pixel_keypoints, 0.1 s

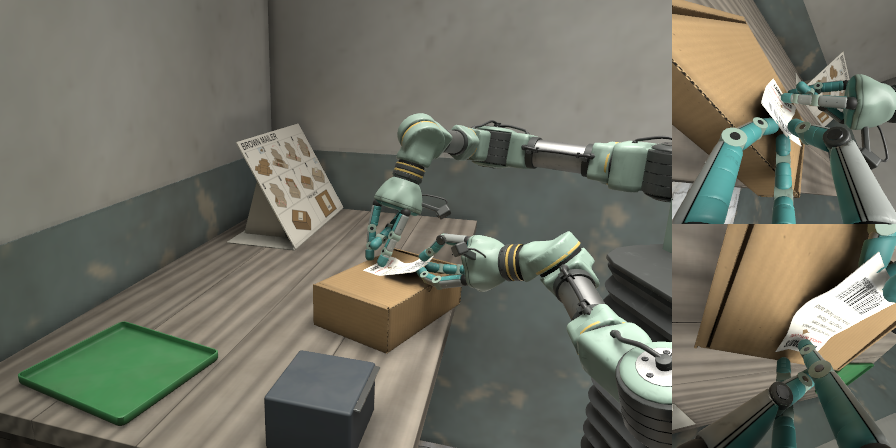R 88 56 1087, -32 94 4, -55 -15 -82, 35, tips 0 34 130, 18 18 157, -15 8 155. L 167 73 1002, -73 7 68, -20 -97 -12, 12, tips 0 14 147, 13 -8 149, -10 -7 148. Base. Camera 1286, 0 -96 -29

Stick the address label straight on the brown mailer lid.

R563460501549547500537545505t500500500i504495500m501500500 L659560489596546490599576490t500502500i502500497m495498499 B500500500
